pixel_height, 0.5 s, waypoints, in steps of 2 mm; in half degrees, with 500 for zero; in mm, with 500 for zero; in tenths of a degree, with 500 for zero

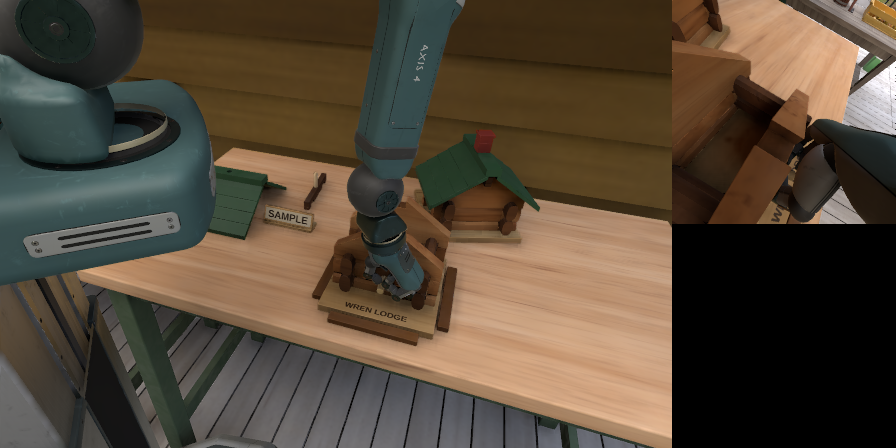R 89 507 535, -34 87 36, 82 46 -33, 1, tips 16 34 106, 19 57 108, 6 44 65. Base. Camera 1375, 1 57 82, 100 -2 0

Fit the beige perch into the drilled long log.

R380287434500500500509t501495500i499508500m500500507
